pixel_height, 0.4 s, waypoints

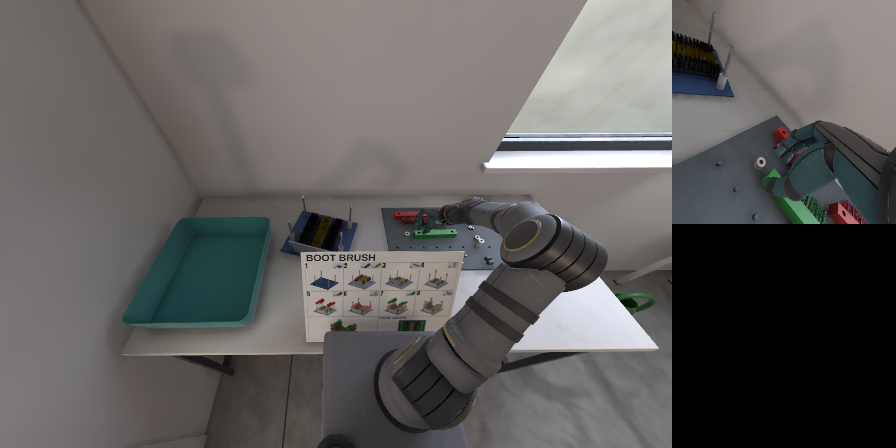R 310 630 514, -15 99 -4, -24 0 97, 29, tips 12 18 105, 20 60 105, 5 60 105. Base. Head 0 50. Camera 749, 0 77 64, 100 0 0

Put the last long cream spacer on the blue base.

R465232095502519488499t500500500i500501500m500500500 B500500500
